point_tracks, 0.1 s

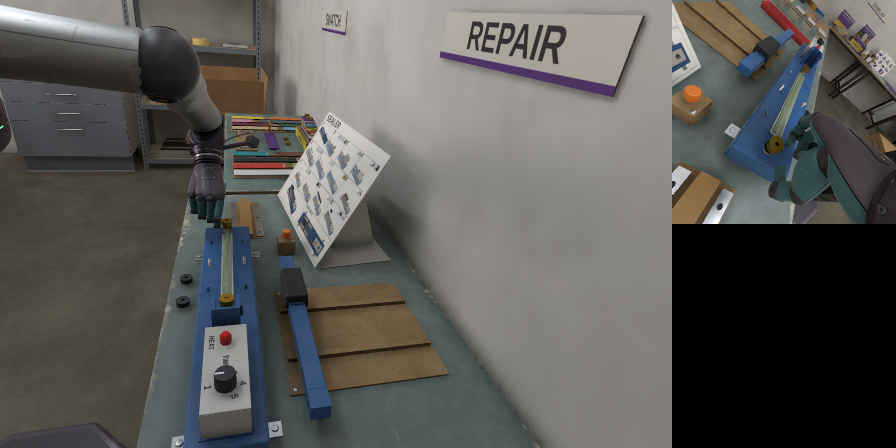R -271 0 920, -8 89 45, 24 45 -86, 17, tips 17 24 107, 17 68 107, 7 43 74, -10 41 65, -22 39 59. Base. Camera 511, 8 -89 -45
0: (213.7, 173.6, 0.866)
1: (216.8, 219.5, 0.936)
2: (216.5, 226.8, 0.904)
3: (0.017, 0.024, 0.107)
4: (0.017, 0.068, 0.107)
5: (0.007, 0.043, 0.074)
6: (-0.010, 0.041, 0.065)
7: (-0.022, 0.039, 0.059)
base: (0.000, 0.000, 0.000)

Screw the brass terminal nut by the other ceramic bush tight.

0: (217.3, 177.2, 0.851)
1: (220.1, 223.7, 0.921)
2: (219.9, 231.2, 0.889)
3: (0.016, 0.024, 0.106)
4: (0.017, 0.068, 0.108)
7: (-0.022, 0.040, 0.059)
